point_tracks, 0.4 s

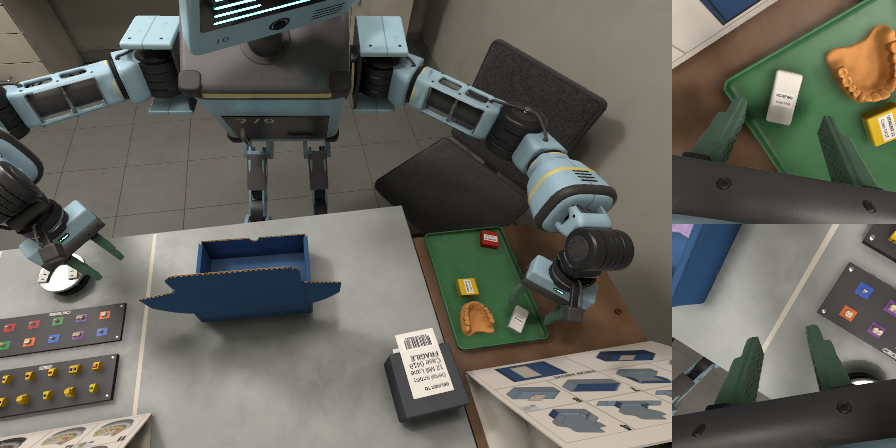R -437 75 705, 25 58 77, -61 72 -34, 40. L 400 172 763, -12 63 77, -83 -48 27, 65. Base. Camera 1607, 4 -54 -84
0: (51.0, 226.3, 0.612)
1: (117.2, 251.0, 0.715)
2: (91.2, 274.8, 0.695)
10: (564.7, 276.8, 0.670)
11: (510.2, 296.0, 0.774)
12: (550.8, 318.7, 0.751)
base: (0.000, 0.000, 0.000)

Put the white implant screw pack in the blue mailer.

0: (50.9, 226.4, 0.612)
1: (117.2, 251.1, 0.715)
2: (91.2, 274.9, 0.694)
10: (554.1, 286.7, 0.692)
11: (507.0, 306.4, 0.793)
12: (537.6, 323.8, 0.775)
